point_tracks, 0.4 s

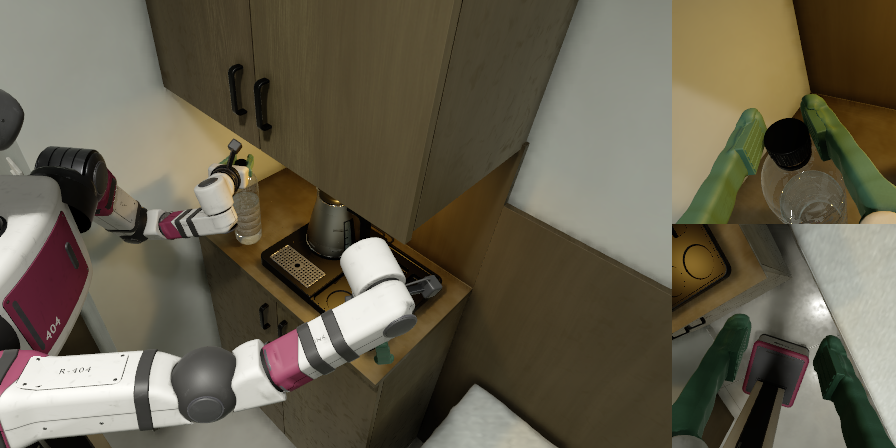R 74 183 762, 14 60 79, 4 80 -61, 50. L -239 -160 1188, 10 -47 88, 99 11 -6, 27. Camera 961, 5 -74 -67
0: (375.4, 301.6, 0.667)
1: (378.8, 316.1, 0.783)
2: (382.9, 356.9, 0.740)
10: (225.4, 177.8, 1.082)
11: (249.3, 160.6, 1.186)
12: (231.0, 158.6, 1.189)

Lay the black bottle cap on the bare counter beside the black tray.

0: (375.3, 301.6, 0.666)
1: (378.6, 316.1, 0.783)
2: (382.7, 356.9, 0.740)
10: (226.2, 176.0, 1.079)
11: (248.4, 158.6, 1.184)
12: (231.3, 157.0, 1.186)
